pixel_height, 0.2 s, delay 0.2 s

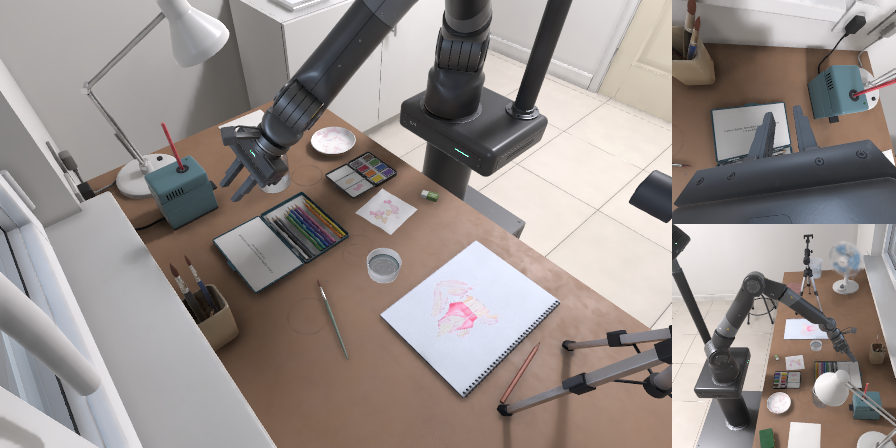R -223 571 615, -65 75 -11, -60 -43 67, 28. Camera 754, -2 74 67, 100 3 0

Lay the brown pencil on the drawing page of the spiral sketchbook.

R273223169537443501500
